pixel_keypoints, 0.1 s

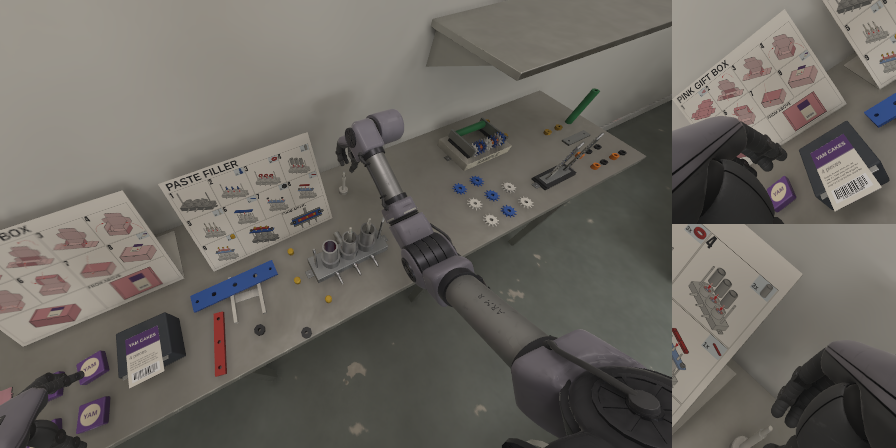R 37 -184 817, -1 54 84, -59 -68 43, 23, tips 15 28 124, 22 66 125, 5 66 125, -11 40 66, -27 38 59. L -455 327 456, 0 53 85, 56 70 -44, 96, tips 15 12 123, 26 -105 124, 5 -106 125, -16 -106 122, -40 -102 103. Base. Head -34 58. Camera 776, 0 -53 -85

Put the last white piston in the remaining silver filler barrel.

R509364550512417542504402548t500500500i500500500m500500500r500500500l500500500 L165788500243831500236730500
